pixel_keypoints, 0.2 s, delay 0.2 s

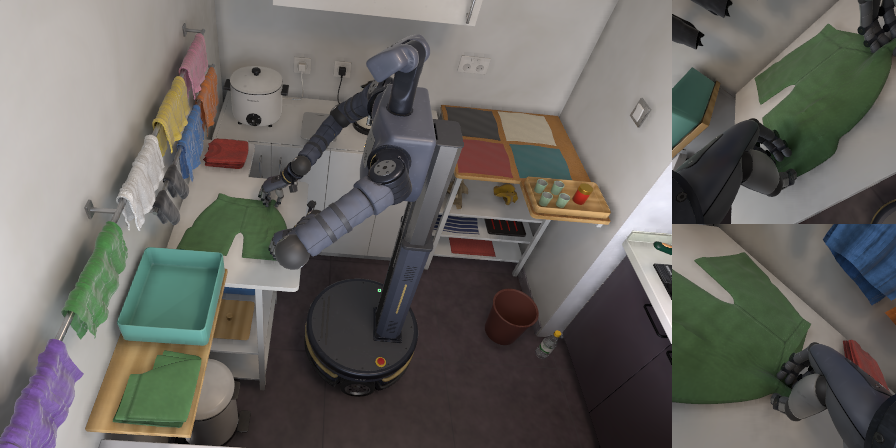R -253 -81 1904, -11 68 72, -99 -9 -6, 22, tips 16 28 125, 21 65 126, 4 66 125, -12 60 122, -28 63 109. L -189 101 1743, -10 68 73, 99 9 5, 19, tips 15 -30 124, 21 -63 126, 4 -64 125, -12 -60 122, -28 -63 109. Base. Camera 1370, 9 -68 -73

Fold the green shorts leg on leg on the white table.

R436435502439470501432468502t499509500i500490500m500492500r500490500l500492500 L448508501450541500444540501t500493500i500510499m500507500r500509500l500509500 B500500500
